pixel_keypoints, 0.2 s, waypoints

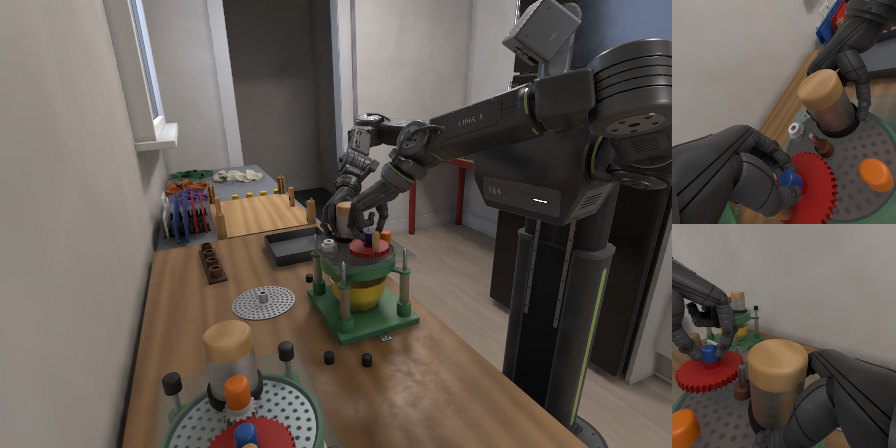R 26 18 854, 31 91 -27, -85 14 -50, 53, tips 14 6 104, 21 69 105, 5 74 105, -9 36 47, -18 35 43. L 66 21 746, 4 94 34, 99 0 -12, 11, tips 13 -27 104, 20 -51 105, 6 -51 105, -8 -34 52, -17 -33 47. Base. Camera 480, -5 -94 -34

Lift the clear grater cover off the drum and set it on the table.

R493428492520495488499500496t497523497i499491499m499486498r500499500l501499501 L531410489537500491526500489t501485495i498508497m500508497r500500499l500500499 B500500500
